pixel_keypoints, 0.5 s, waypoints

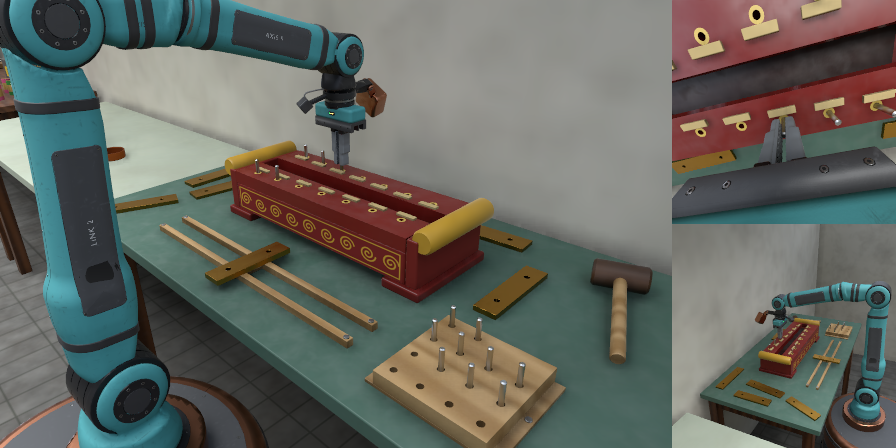R 12 -145 1173, 3 90 44, -69 -30 66, 7. Camera 1280, -3 -90 -43

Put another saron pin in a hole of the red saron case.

R504330505507411507501409503
